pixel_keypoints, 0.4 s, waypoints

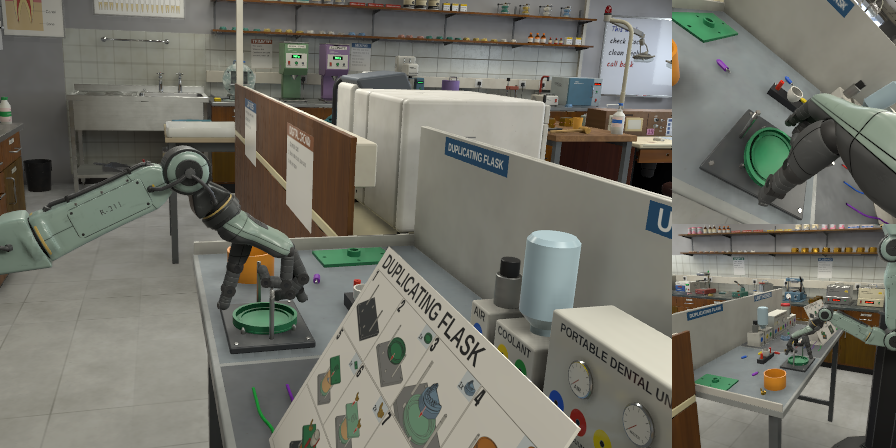R -122 125 1122, -2 96 27, 97 -5 25, 93, tips 19 -13 148, 24 123 150, 6 77 133, -13 48 80. Base. Camera 465, 3 -97 -25

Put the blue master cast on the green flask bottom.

R428508500399612501458605499t500501500i496502499m502475458r500500500 B500500500
